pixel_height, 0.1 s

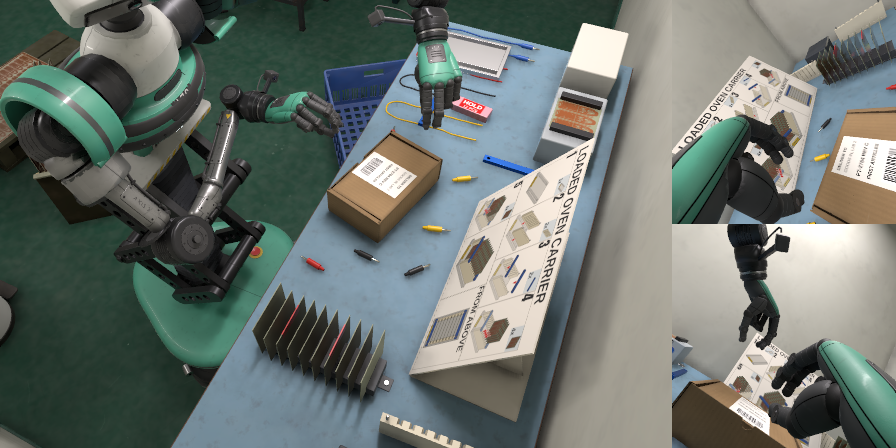R -32 832 820, 79 50 -36, 45 -87 -21, 14, tips 15 33 124, 24 61 125, 6 61 125, -10 40 66, -22 39 59. L 159 771 790, 4 96 -26, -10 26 96, 38, tips 15 -20 125, 24 -73 126, 7 -73 125, -10 -41 66, -21 -40 60. Base. Camera 961, -2 82 57, 100 3 0

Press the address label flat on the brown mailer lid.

done
